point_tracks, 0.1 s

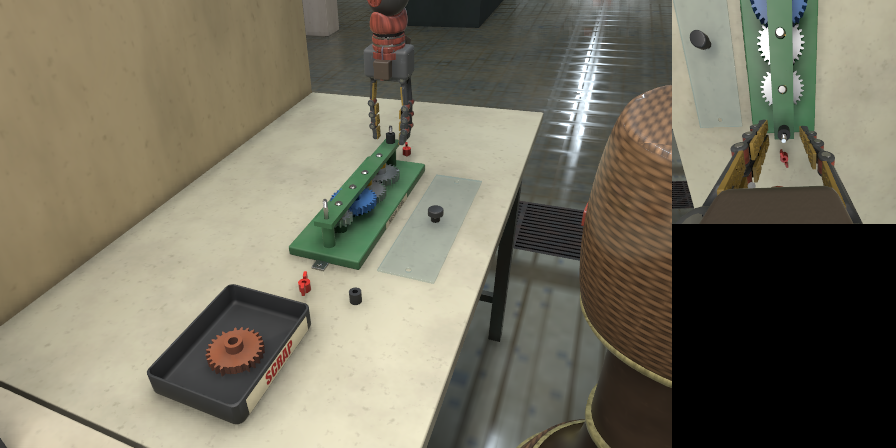R 117 -201 1138, 7 83 56, -91 -18 38, 50. Base. Camera 571, -8 -83 -55
0: (388.4, 74.8, 1.071)
1: (405.0, 131.4, 1.124)
2: (374.1, 127.9, 1.151)
base: (0.000, 0.000, 0.000)

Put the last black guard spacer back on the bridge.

0: (388.1, 71.8, 1.067)
1: (404.8, 128.7, 1.121)
2: (373.8, 125.1, 1.148)
